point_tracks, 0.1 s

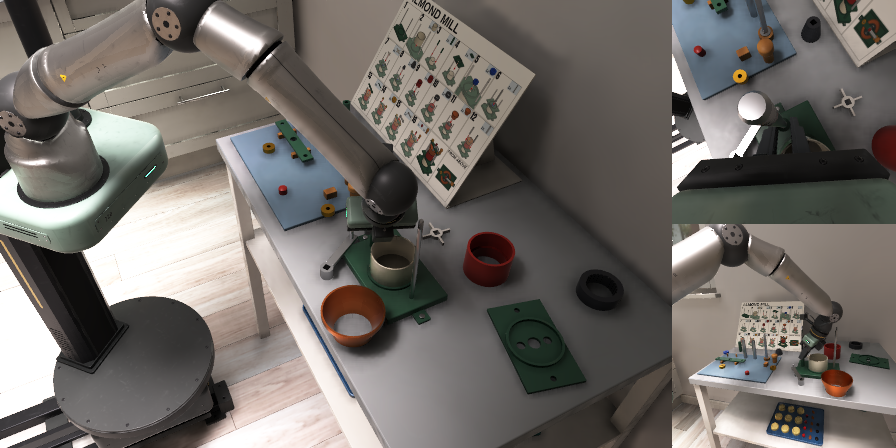R 71 6 1031, -3 25 97, 100 -5 4, 17. Camera 806, -1 -71 -71
0: (381.6, 207.7, 0.915)
1: (364.4, 227.0, 1.031)
2: (384.9, 226.0, 1.032)

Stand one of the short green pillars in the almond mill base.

0: (381.3, 209.6, 0.919)
1: (368.9, 228.5, 1.034)
2: (380.1, 228.0, 1.035)
